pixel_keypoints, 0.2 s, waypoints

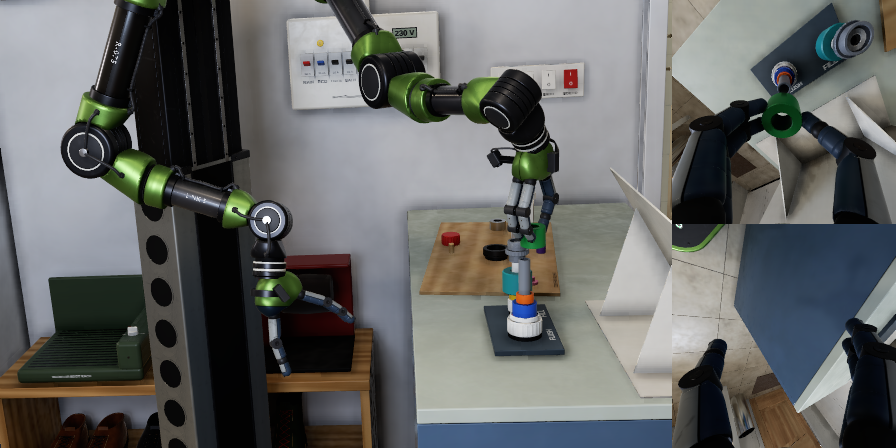R -37 213 1635, 60 79 17, 75 -62 23, 126, tips 0 -75 146, 12 74 147, -12 74 147. L 332 8 1510, 5 96 26, 70 -22 68, 34, tips 0 25 145, 12 -26 146, -12 -26 146. Base. Camera 1500, -5 -97 -26

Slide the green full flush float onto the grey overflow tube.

R439597500448713500509635500t500500500i500500500m500500500 L696406500702507497689515503t500490497i500509497m500508498 B500500500
